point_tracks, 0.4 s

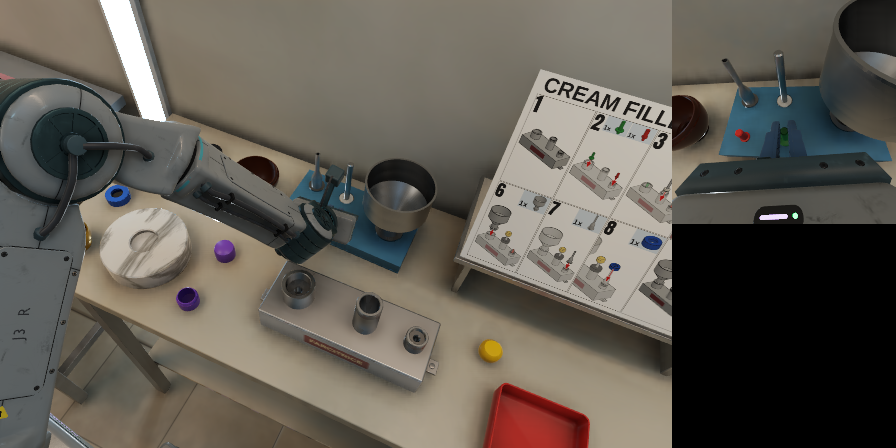R -3 -23 880, 20 -16 96, 94 31 -15, 10. Camera 765, 6 -59 -81
0: (318.3, 221.2, 0.765)
1: (325.8, 208.8, 0.883)
2: (340.7, 213.7, 0.878)

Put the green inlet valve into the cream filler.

0: (314.9, 211.7, 0.728)
1: (325.7, 200.8, 0.845)
2: (335.9, 204.1, 0.842)
